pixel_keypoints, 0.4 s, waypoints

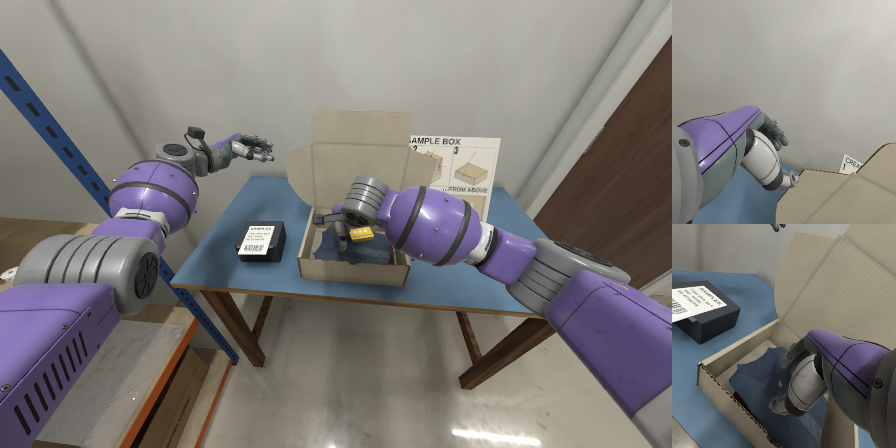R 11 37 588, -4 74 67, -16 -67 73, 48, tips 15 15 124, 21 77 126, 4 79 125, -13 77 122. L -188 -200 622, 89 7 45, 26 73 -63, 42, tips 15 -18 124, 21 -75 126, 4 -76 125, -12 -76 122. Base. Head -6 41. Camera 531, 0 -76 -66

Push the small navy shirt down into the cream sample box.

R509468485509538488496508486t500498500i500503499m500502500r500505499 L384376500433399505431384496t500500500i500499500m500500500r500500500 E501500
